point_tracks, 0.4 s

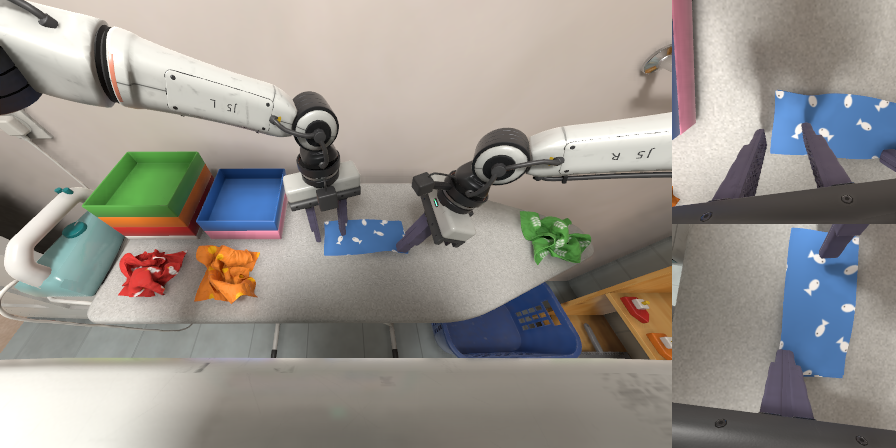R 154 51 511, -28 55 79, -1 -82 57, 0. L -14 18 512, 7 62 78, 96 -25 11, 47. Base. Head 0 55. Camera 1343, 0 -57 -82
0: (435.6, 214.5, 0.416)
1: (403.3, 249.0, 0.505)
2: (401.7, 241.4, 0.516)
10: (322.9, 193.2, 0.418)
11: (342.9, 227.3, 0.516)
12: (314.7, 234.8, 0.509)
base: (0.000, 0.000, 0.000)
head: (0.001, 0.959)

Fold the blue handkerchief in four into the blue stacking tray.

0: (435.3, 215.1, 0.418)
1: (403.1, 249.5, 0.506)
2: (401.5, 241.8, 0.518)
10: (328.4, 192.6, 0.418)
11: (346.7, 228.2, 0.516)
12: (315.0, 229.8, 0.515)
head: (-0.001, 0.958)
